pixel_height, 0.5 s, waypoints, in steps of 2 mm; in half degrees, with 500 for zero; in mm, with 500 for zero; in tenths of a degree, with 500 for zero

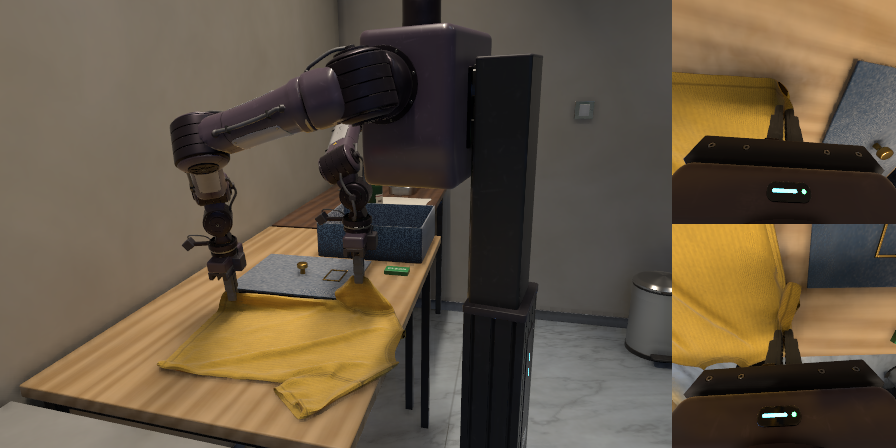R 38 457 1137, 1 100 4, 23 -4 97, 3. L -278 507 1177, 5 99 15, 23 -16 96, 3. Base. Camera 1333, -1 27 96, 100 4 0

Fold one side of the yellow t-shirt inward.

R354281442497500501498 L229294415509500497498 B500500500
